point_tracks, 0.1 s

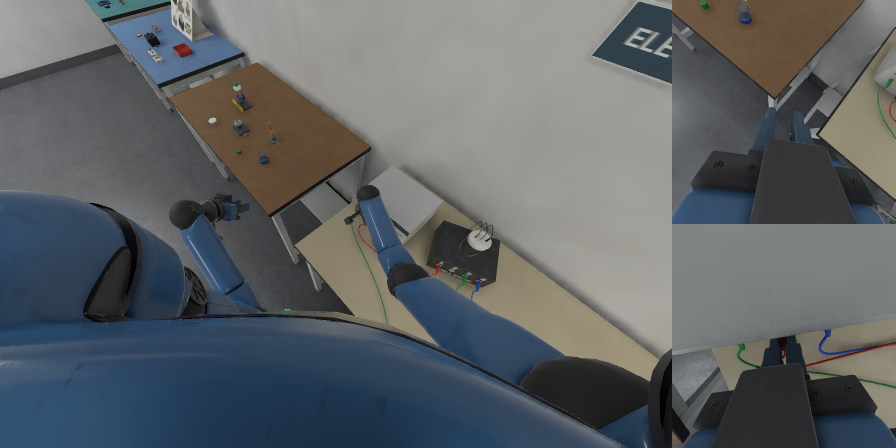R 136 -9 953, 12 38 92, 68 64 -36, 11. L -324 -64 771, 20 -19 96, 95 26 -15, 24. Base. Camera 882, 0 -49 -87
0: (367.1, 208.5, 0.843)
1: (364.3, 218.6, 0.958)
2: (369.5, 223.2, 0.947)
10: (216.0, 208.9, 0.655)
11: (246.5, 206.1, 0.767)
12: (235.0, 202.9, 0.774)
base: (0.000, 0.000, 0.000)

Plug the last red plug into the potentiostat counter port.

0: (367.5, 208.0, 0.844)
1: (365.6, 219.0, 0.958)
2: (369.1, 222.0, 0.950)
10: (216.1, 208.8, 0.656)
11: (246.6, 206.0, 0.768)
12: (235.0, 202.8, 0.774)
